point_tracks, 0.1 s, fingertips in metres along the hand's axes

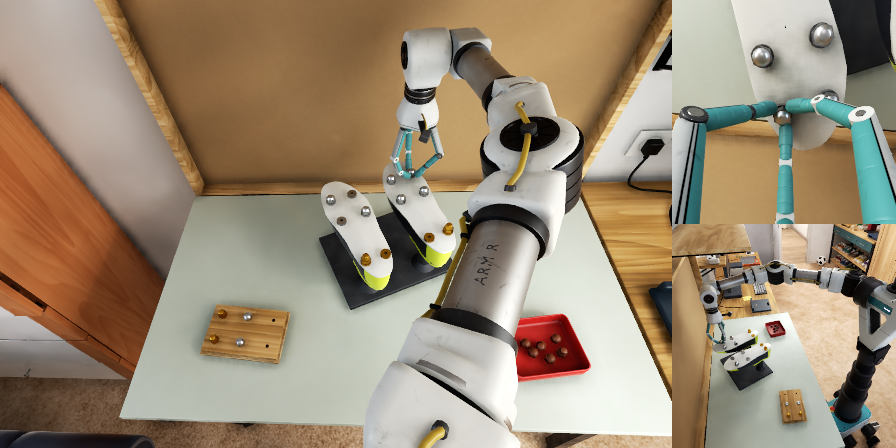R 176 -124 932, 7 62 79, -89 -32 33, 16, tips 0 -15 199, 12 2 199, -13 10 199. Camera 852, -7 -61 -79
0: (414.6, 129.1, 0.838)
1: (417.4, 172.2, 0.926)
2: (402.7, 167.9, 0.938)
3 thumb: (0.000, -0.015, 0.199)
4 index: (0.012, 0.002, 0.199)
5 middle: (-0.013, 0.010, 0.199)

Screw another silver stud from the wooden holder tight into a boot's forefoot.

0: (415.0, 127.8, 0.836)
1: (418.7, 170.3, 0.925)
2: (402.2, 167.1, 0.935)
3 thumb: (0.000, -0.017, 0.199)
4 index: (0.013, 0.004, 0.199)
5 middle: (-0.016, 0.011, 0.199)
